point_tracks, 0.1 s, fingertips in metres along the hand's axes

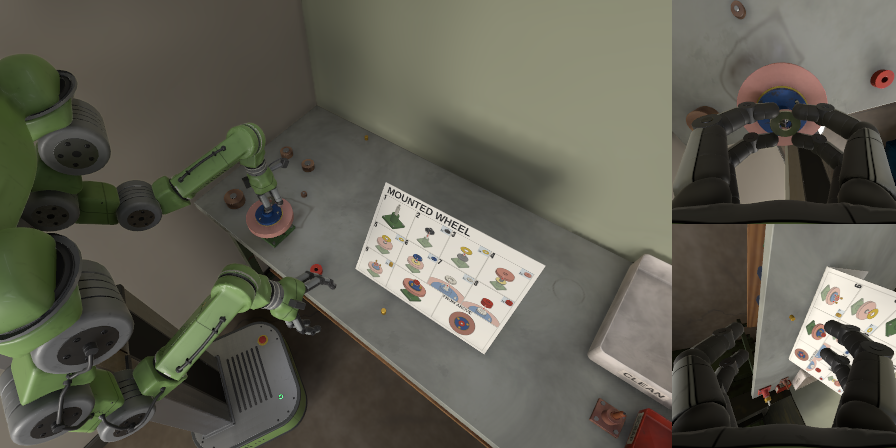R -42 196 900, 60 29 75, 34 -94 9, 90, tips 19 -53 146, 18 53 146, -18 53 147, -18 -53 147. L -200 -67 1127, 9 56 82, 50 69 -52, 12, tips 19 15 128, 18 -13 130, -18 -13 130, -18 17 131. Base. Camera 1017, -8 -56 -82
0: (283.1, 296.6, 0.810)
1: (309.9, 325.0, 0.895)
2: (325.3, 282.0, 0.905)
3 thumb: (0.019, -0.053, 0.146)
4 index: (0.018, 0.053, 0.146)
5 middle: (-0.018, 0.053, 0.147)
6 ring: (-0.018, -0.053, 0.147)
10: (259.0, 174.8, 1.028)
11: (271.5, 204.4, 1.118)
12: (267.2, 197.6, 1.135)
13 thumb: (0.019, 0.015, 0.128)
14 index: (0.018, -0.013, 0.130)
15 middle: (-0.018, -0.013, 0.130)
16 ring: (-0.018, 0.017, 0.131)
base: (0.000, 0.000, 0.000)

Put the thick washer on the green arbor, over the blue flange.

0: (282.9, 296.6, 0.810)
1: (309.7, 325.1, 0.895)
2: (325.2, 282.0, 0.905)
4 index: (0.018, 0.054, 0.146)
5 middle: (-0.018, 0.054, 0.146)
10: (254.7, 177.7, 1.029)
11: (266.4, 205.9, 1.123)
12: (263.9, 201.6, 1.133)
13 thumb: (0.019, 0.014, 0.127)
14 index: (0.018, -0.007, 0.128)
15 middle: (-0.018, -0.005, 0.126)
16 ring: (-0.018, 0.003, 0.122)
